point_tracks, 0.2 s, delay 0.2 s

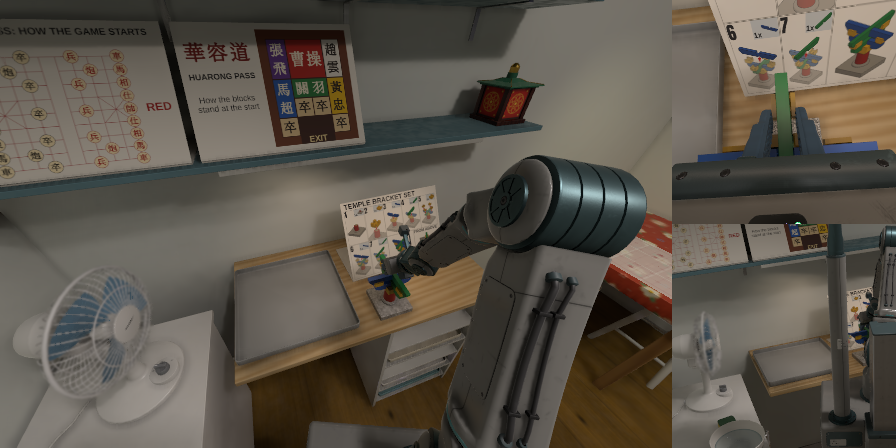R 174 136 805, -20 24 95, 95 -19 25, 24. Base. Camera 745, 0 -80 -60
0: (405.5, 260.9, 0.691)
1: (382.1, 266.0, 0.799)
2: (394.1, 262.9, 0.810)
base: (0.000, 0.000, 0.000)

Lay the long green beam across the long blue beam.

0: (407.0, 257.8, 0.680)
1: (383.0, 263.4, 0.788)
2: (395.2, 260.3, 0.799)
